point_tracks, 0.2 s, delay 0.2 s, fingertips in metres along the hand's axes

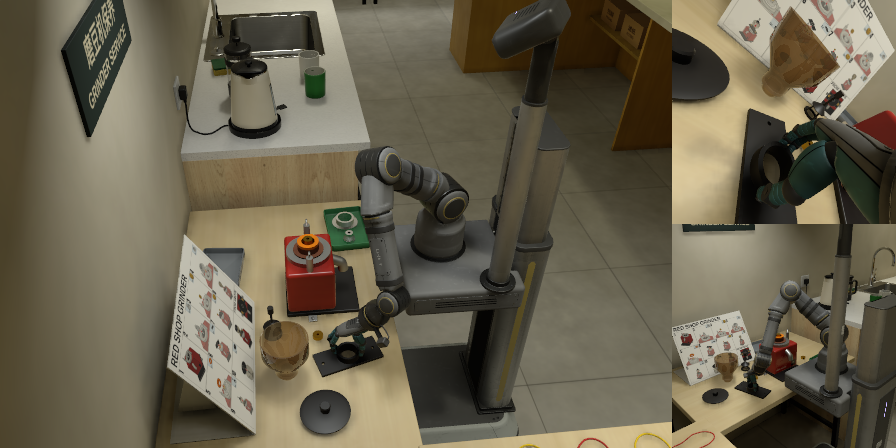R 30 321 1571, 1 79 62, -97 -13 18, 52, tips 13 7 105, 21 71 106, 6 71 105. Base. Camera 1252, -1 -78 -62
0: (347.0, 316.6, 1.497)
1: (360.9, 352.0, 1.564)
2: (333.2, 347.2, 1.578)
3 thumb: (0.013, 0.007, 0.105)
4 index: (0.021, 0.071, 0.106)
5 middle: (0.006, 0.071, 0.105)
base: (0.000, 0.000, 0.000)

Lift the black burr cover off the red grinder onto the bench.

0: (347.4, 316.6, 1.497)
1: (365.2, 352.5, 1.562)
2: (329.8, 346.5, 1.579)
3 thumb: (0.013, -0.004, 0.104)
4 index: (0.020, 0.082, 0.106)
5 middle: (0.006, 0.082, 0.105)
